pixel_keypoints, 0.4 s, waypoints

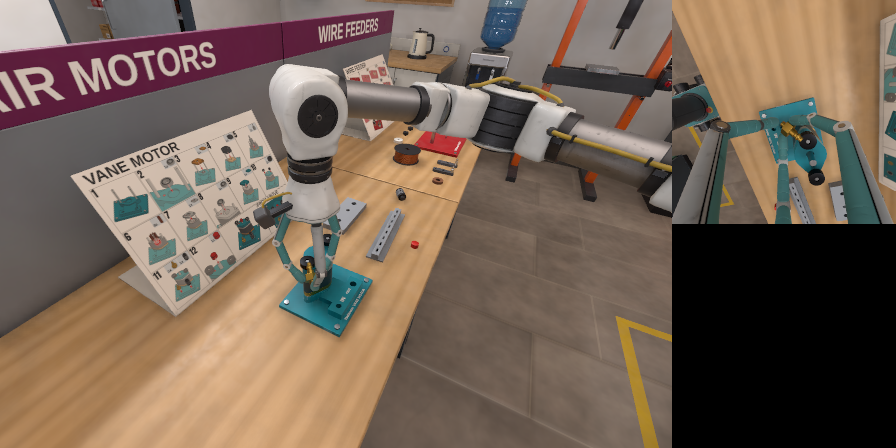R -41 95 545, -3 80 60, -29 -58 76, 20, tips 0 -15 199, 16 7 200, -16 7 199. Base. Camera 1377, 4 -79 -61

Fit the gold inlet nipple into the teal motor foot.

R472497560475589543473576523t500500500i495499499m505499499 B500500500
